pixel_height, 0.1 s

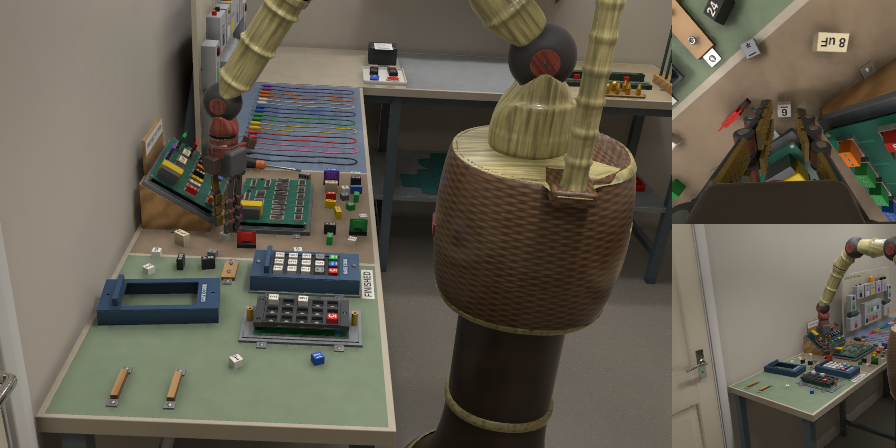R -214 749 1505, 0 100 0, -82 0 57, 27. Base. Camera 797, 2 44 90, 100 -5 0

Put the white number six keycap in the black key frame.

R224225035500501500484
